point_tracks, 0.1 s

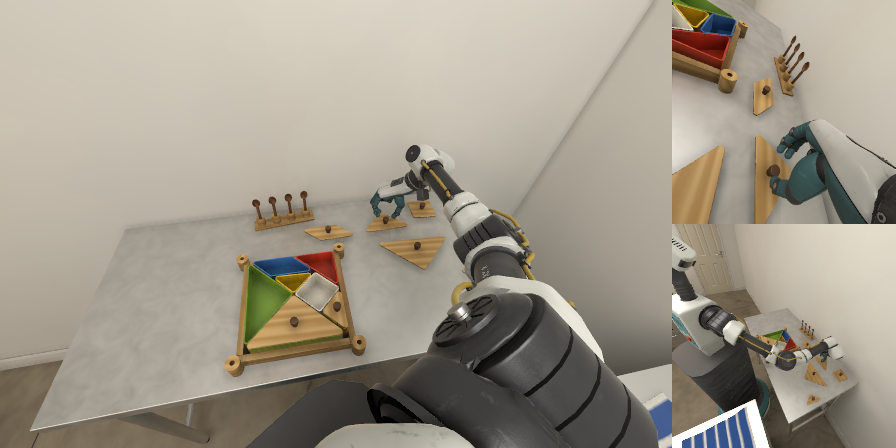R 162 -34 878, -1 69 72, -95 -23 22, 34, tips 14 23 124, 24 72 125, 6 71 125, -10 40 66, -21 39 59. Base. Head -40 46. Camera 1530, 0 -69 -72
0: (391.1, 182.7, 0.791)
1: (393.7, 214.3, 0.872)
2: (377.1, 210.6, 0.884)
3: (0.014, 0.023, 0.124)
4: (0.024, 0.072, 0.125)
5: (0.006, 0.071, 0.125)
6: (-0.010, 0.040, 0.066)
7: (-0.021, 0.039, 0.059)
base: (0.000, 0.000, 0.000)
head: (-0.698, 0.803)

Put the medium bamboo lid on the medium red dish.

0: (392.3, 182.8, 0.796)
1: (395.0, 214.3, 0.876)
2: (378.6, 210.5, 0.889)
3: (0.015, 0.023, 0.124)
